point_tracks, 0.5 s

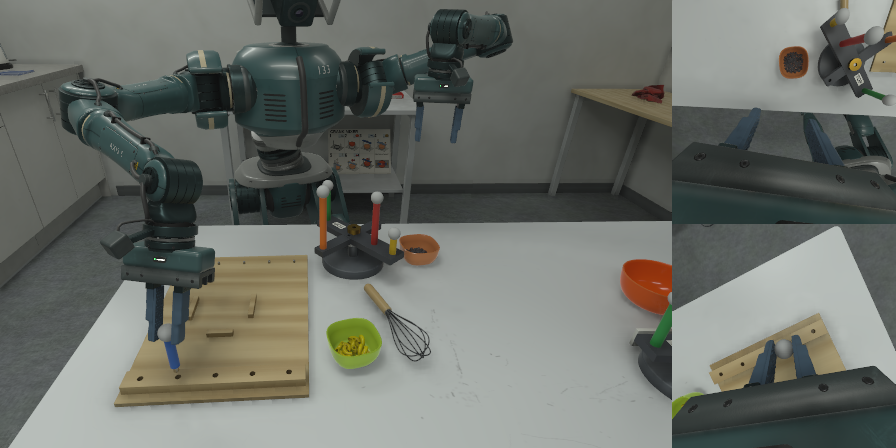R -234 150 559, -8 99 9, -99 -9 14, 23. L 213 -188 864, -1 88 48, -99 -7 11, 64. Base. Camera 1265, 1 -88 -48
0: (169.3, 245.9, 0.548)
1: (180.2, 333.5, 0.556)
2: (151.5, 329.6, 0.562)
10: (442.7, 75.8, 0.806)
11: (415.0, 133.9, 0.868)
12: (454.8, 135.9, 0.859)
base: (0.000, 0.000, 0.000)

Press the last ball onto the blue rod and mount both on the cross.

0: (185.1, 199.4, 0.578)
1: (192.2, 282.8, 0.586)
2: (172.2, 280.8, 0.590)
10: (442.8, 76.0, 0.806)
11: (415.0, 134.1, 0.869)
12: (454.8, 136.1, 0.860)
